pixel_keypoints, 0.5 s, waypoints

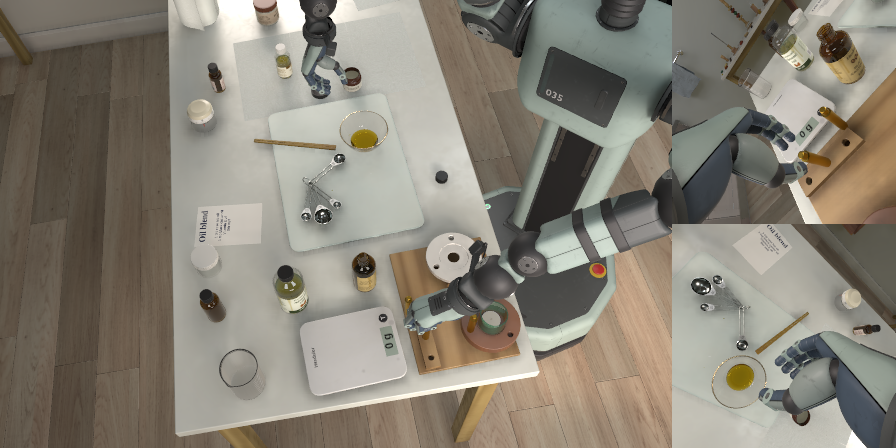R -3 -292 1324, 61 48 63, -79 29 54, 32, tips 13 17 104, 18 61 106, 3 61 105, -10 62 102. L 168 177 1154, 7 51 86, 99 -15 1, 26, tips 12 -20 105, 20 -59 106, 5 -58 106, -8 -34 55. Base. Camera 1196, -7 -51 -86

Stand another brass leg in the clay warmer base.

R461235499506284501490298498t500499500i500500500m500499500r500500500 L594613525604649523577656523t500500500i500500500m500500500r500500500 B500500500
